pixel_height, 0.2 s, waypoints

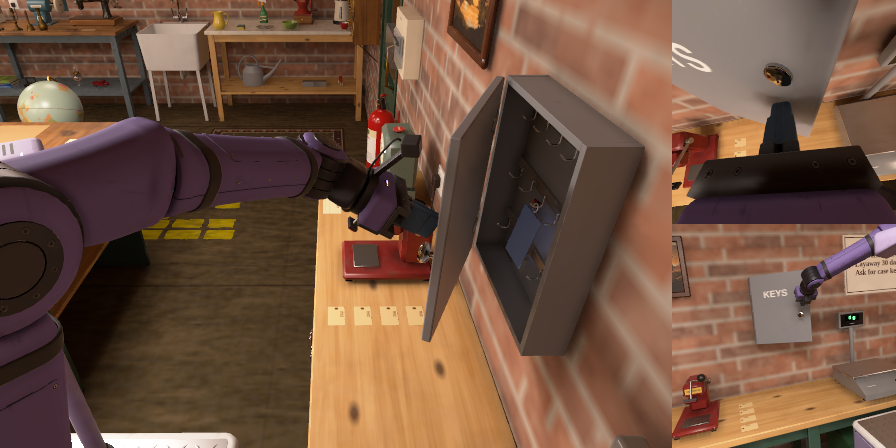R 136 382 585, 88 47 -4, -5 -1 -100, 0. Camera 889, 0 55 84, 100 0 0

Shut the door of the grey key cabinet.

R454229506500500500501
